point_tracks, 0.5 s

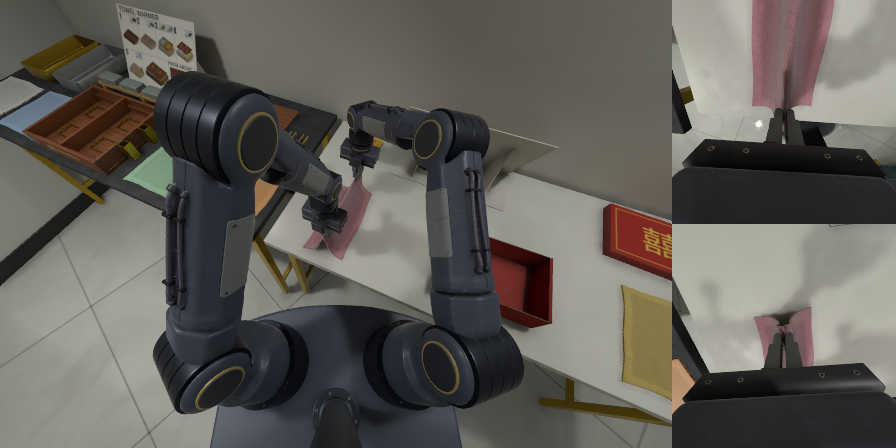R 71 -166 869, 0 50 86, 91 36 -21, 4. L -29 24 759, 0 50 87, 91 37 -21, 4. Base. Head 0 60. Camera 777, 0 -50 -87
0: (359.4, 145.8, 0.765)
1: (353.0, 172.0, 0.872)
2: (359.8, 174.3, 0.866)
10: (323.3, 208.8, 0.655)
11: (328.7, 232.7, 0.757)
12: (321.2, 229.6, 0.762)
base: (0.000, 0.000, 0.000)
head: (0.000, 1.045)

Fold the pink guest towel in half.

0: (360.7, 132.3, 0.722)
1: (353.8, 161.5, 0.828)
2: (361.0, 163.9, 0.823)
10: (322.7, 197.4, 0.613)
11: (328.5, 224.4, 0.714)
12: (320.5, 221.2, 0.719)
head: (0.000, 1.044)
